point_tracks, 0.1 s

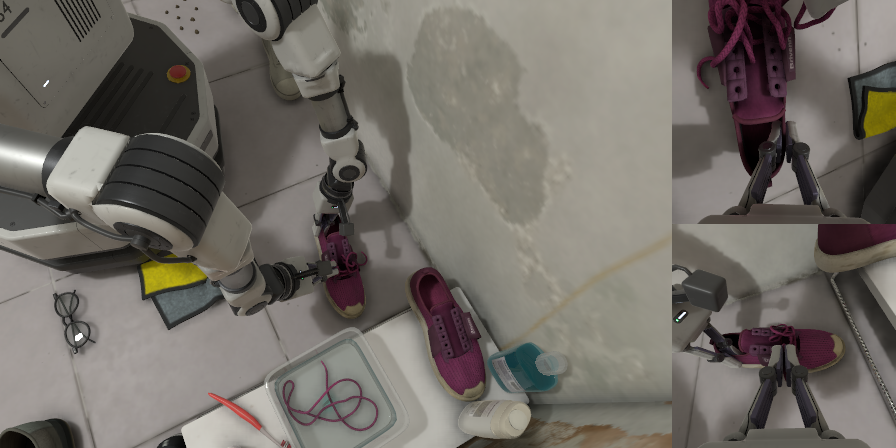R -15 94 866, 61 -7 79, 30 94 -15, 2. L -36 10 963, -27 61 75, -93 3 -35, 4. Camera 947, 5 -40 -91
0: (286.9, 278.7, 0.771)
1: (326.2, 263.4, 0.868)
2: (329.4, 273.8, 0.864)
10: (333.1, 192.8, 0.873)
11: (314.4, 227.8, 0.959)
12: (324.2, 227.4, 0.967)

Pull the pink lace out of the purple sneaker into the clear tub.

0: (288.1, 278.8, 0.768)
1: (327.6, 263.9, 0.864)
2: (330.5, 273.4, 0.861)
10: (332.9, 193.2, 0.875)
11: (314.9, 228.2, 0.961)
12: (323.3, 227.9, 0.968)
